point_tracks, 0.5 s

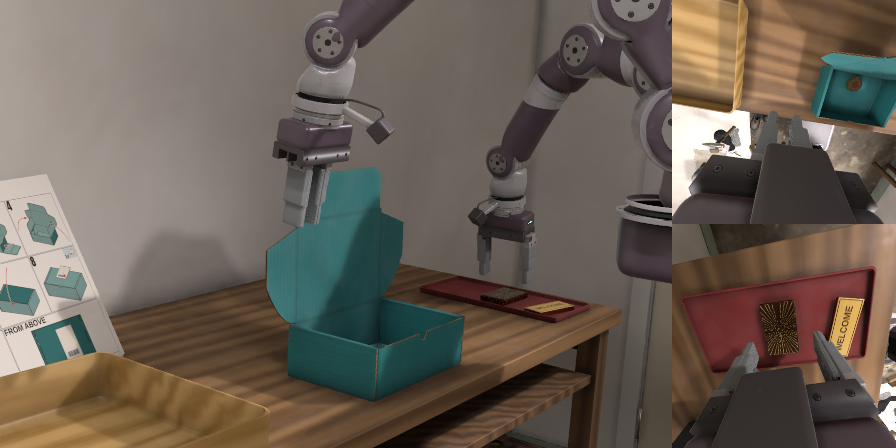R 327 92 1993, 3 95 30, 81 15 -57, 80. L -44 -12 1313, -16 95 28, 61 -12 79, 20. Base. Camera 503, 5 -98 -18
0: (505.8, 211.2, 1.956)
1: (481.8, 266.0, 2.021)
2: (528.3, 275.3, 1.964)
10: (315.8, 121.6, 1.280)
11: (310.6, 211.7, 1.329)
12: (290.7, 215.4, 1.297)
base: (0.000, 0.000, 0.000)

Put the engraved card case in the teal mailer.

0: (506.9, 212.8, 1.969)
1: (483.8, 266.9, 2.036)
2: (529.1, 276.7, 1.976)
10: (315.8, 121.6, 1.280)
11: (310.7, 211.7, 1.329)
12: (290.7, 215.4, 1.297)
